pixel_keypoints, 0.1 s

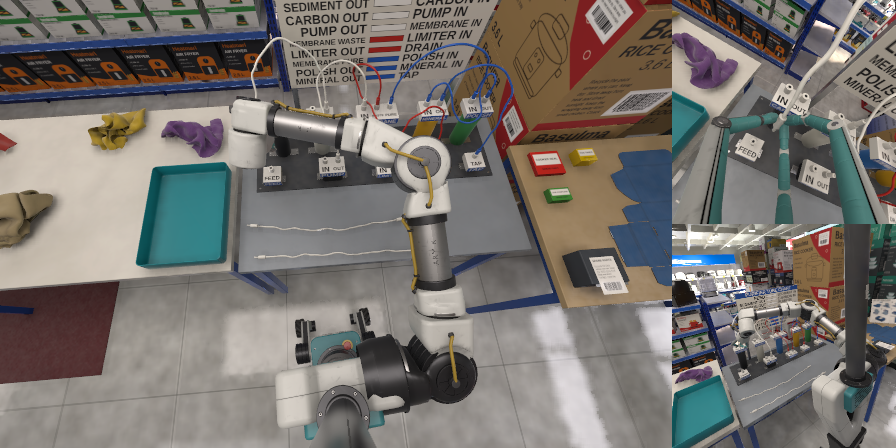R -217 -289 857, -10 -45 89, 99 -7 7, 6, tips 0 -16 199, 5 3 197, -5 3 197. Base. Camera 1738, 0 -36 -93

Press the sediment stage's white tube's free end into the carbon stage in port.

R422357511420342500433340501t500528488i491481492m509480492 B500500500
